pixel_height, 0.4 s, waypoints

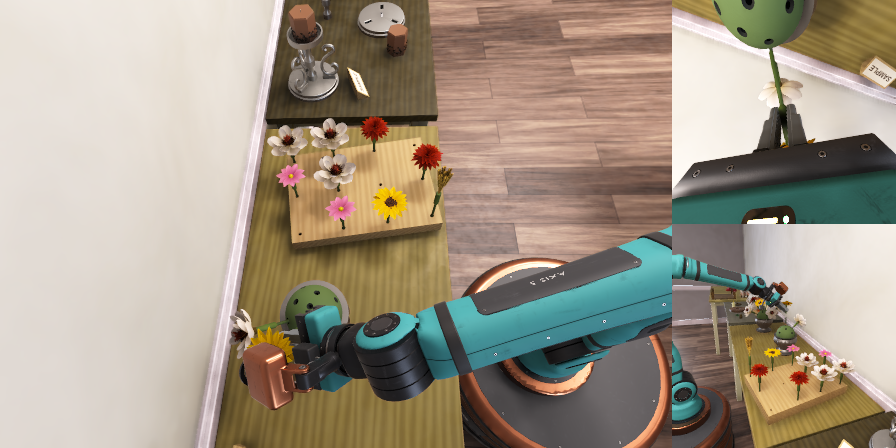R -141 647 110, -76 63 18, 19 47 -86, 10. Base. Camera 888, -8 89 44, 100 9 0

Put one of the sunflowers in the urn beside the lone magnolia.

R286337236494500502490 B500500500
